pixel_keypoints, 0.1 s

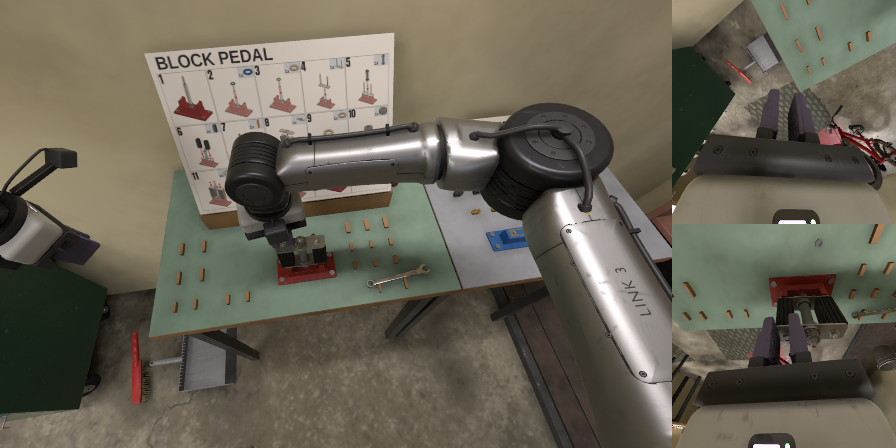R -100 19 528, 0 49 87, 96 -24 14, 15. L -387 35 444, 9 37 93, 85 46 -27, 15. Base. Head -8 60. Camera 606, 0 -50 -87

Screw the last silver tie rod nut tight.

R425459495432527489447507504 L150487500 B500500500
